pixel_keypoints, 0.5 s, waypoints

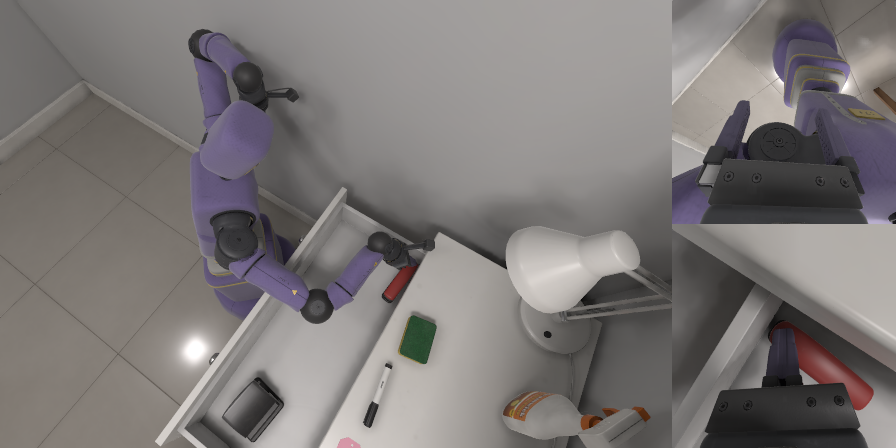R 225 113 950, 63 35 70, 9 86 -51, 0. L -204 -263 896, -2 40 92, 21 90 -39, 68. Camera 1640, 2 -40 -92

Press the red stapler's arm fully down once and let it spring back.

R553538477573550481574559481 L418309500
